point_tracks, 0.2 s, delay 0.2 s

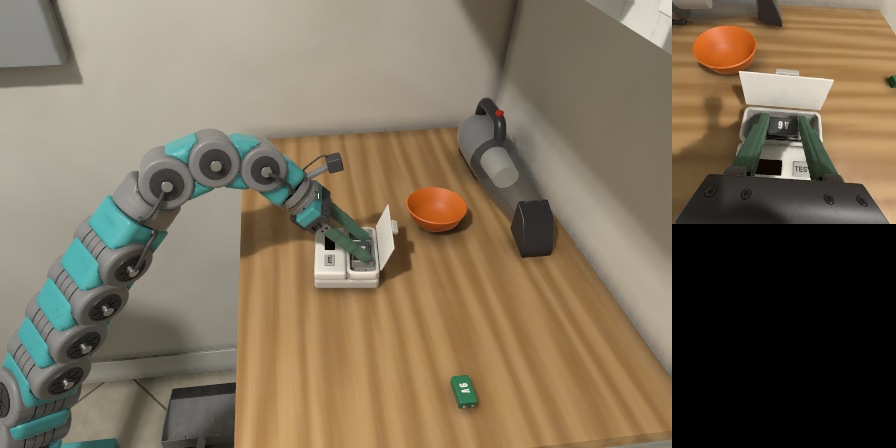R 46 36 904, 70 55 46, 0 64 -77, 43. Camera 1570, 0 -77 -64
0: (311.9, 204.6, 0.850)
1: (360.8, 232.2, 0.929)
2: (362.1, 256.4, 0.880)

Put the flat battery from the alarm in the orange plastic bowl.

0: (311.5, 195.2, 0.839)
1: (361.0, 225.9, 0.914)
2: (362.1, 246.1, 0.874)
